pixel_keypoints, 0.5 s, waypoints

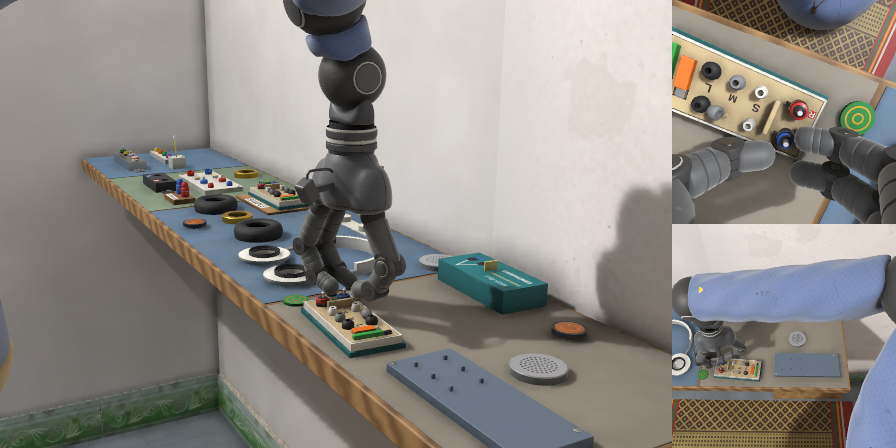R 17 85 983, -1 96 27, -69 -20 70, 13, tips 0 -19 159, 15 18 161, -15 16 160. Camera 361, 0 -97 -26

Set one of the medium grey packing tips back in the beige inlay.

R528430480530582478508575467t500502500i500498500m500500501
